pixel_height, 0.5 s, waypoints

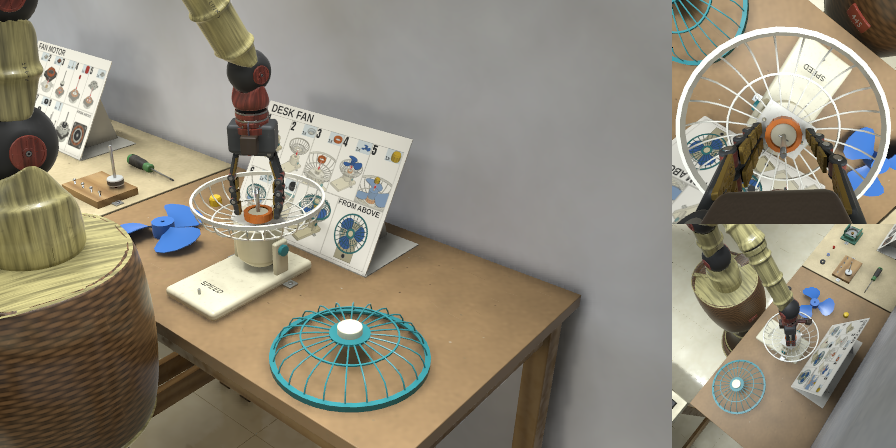R -162 625 1325, 0 100 0, -100 0 10, 69. Camera 779, 0 45 89, 100 0 0

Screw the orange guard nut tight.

R257204155500369500500
